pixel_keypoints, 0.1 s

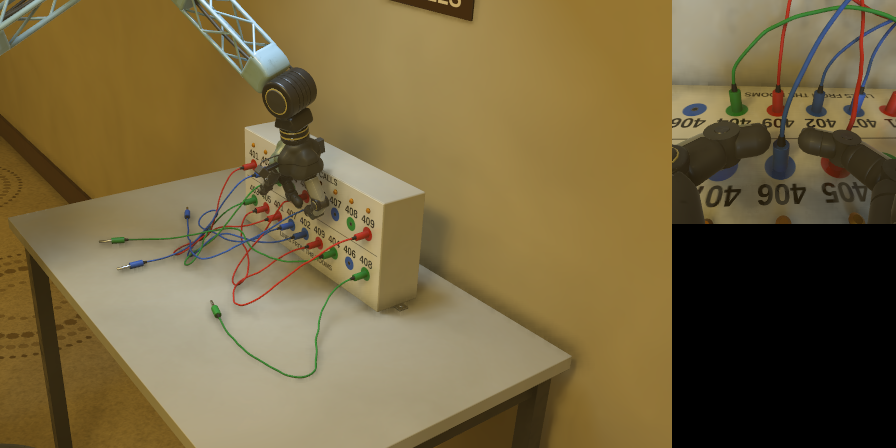R -68 -31 1741, 8 81 58, -59 -43 69, 21, tips 0 -23 158, 30 119 162, 0 22 160, -30 122 160. Base. Camera 888, 3 -90 -43

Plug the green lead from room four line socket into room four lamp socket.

R461403498471480500462469497t500500500i500504496m500499500r500504496 B500500500
